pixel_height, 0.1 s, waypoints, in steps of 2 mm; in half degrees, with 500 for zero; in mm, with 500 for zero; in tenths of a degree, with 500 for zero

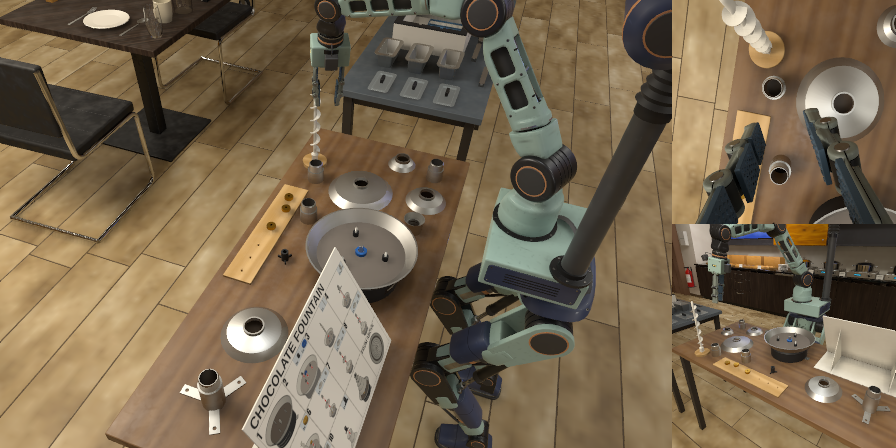R 4 749 1279, -2 98 19, 99 0 11, 40. Base. Camera 1777, 3 69 72, 100 -4 0

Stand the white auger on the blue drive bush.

R320077524505486501500 B500500500
